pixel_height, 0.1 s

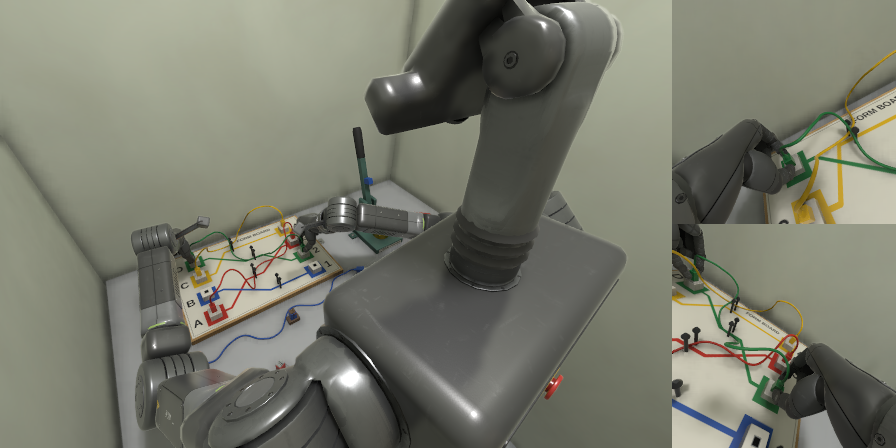R -83 620 665, -17 99 3, -55 -12 83, 2, tips 17 36 124, 17 61 126, 7 45 63, -11 43 56, -22 42 51. L -400 624 619, 11 98 19, 55 10 -83, 2, tips 17 -37 123, 16 -63 126, 7 -45 62, -10 -43 56, -22 -42 51. Base. Camera 674, 1 63 78, 100 -1 0

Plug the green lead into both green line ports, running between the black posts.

R304245054500500500503t500498500i500501500m500500500r500500500l500500500 L189257049500500500503t500503500i500500499m500500500r500500500l500500500 B500500500
